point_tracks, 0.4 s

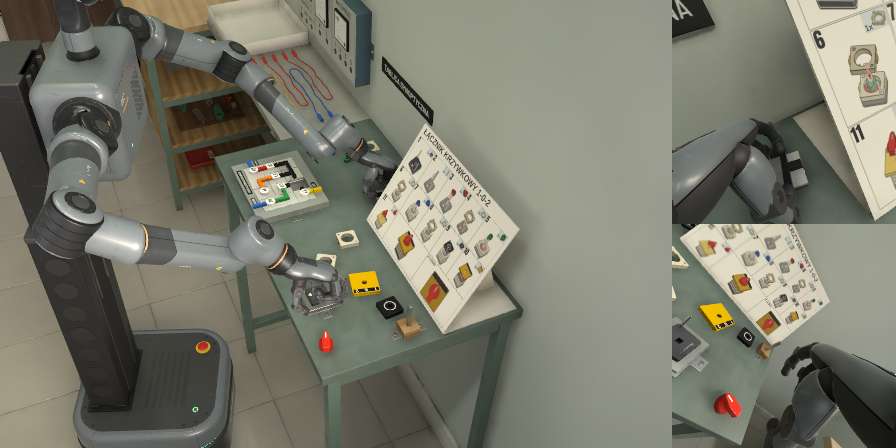R -25 170 1522, 18 90 40, 96 -25 12, 39, tips 17 8 116, 27 84 117, 6 44 75, -13 40 67. L 130 -78 1984, 9 91 40, -94 21 -26, 25, tips 17 -18 108, 27 -75 109, 6 -44 69, -13 -40 61. Camera 1292, -1 -74 -67
0: (311.3, 254.2, 1.474)
1: (308.9, 309.5, 1.519)
2: (336.6, 302.0, 1.526)
3: (0.017, 0.008, 0.116)
4: (0.027, 0.084, 0.117)
5: (0.006, 0.044, 0.075)
6: (-0.013, 0.040, 0.067)
10: (380.3, 151.4, 1.935)
11: (375.6, 195.7, 1.978)
12: (391.2, 192.2, 1.990)
13: (0.017, -0.018, 0.108)
14: (0.027, -0.075, 0.109)
15: (0.006, -0.044, 0.069)
16: (-0.013, -0.040, 0.061)

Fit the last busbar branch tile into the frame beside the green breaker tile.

0: (311.4, 254.2, 1.474)
1: (309.0, 309.5, 1.519)
2: (336.6, 302.0, 1.526)
5: (0.006, 0.044, 0.074)
6: (-0.013, 0.040, 0.066)
10: (380.3, 148.5, 1.930)
11: (378.1, 192.4, 1.974)
12: (388.7, 190.0, 1.982)
13: (0.018, -0.024, 0.107)
14: (0.027, -0.069, 0.107)
15: (0.006, -0.044, 0.065)
16: (-0.013, -0.041, 0.058)
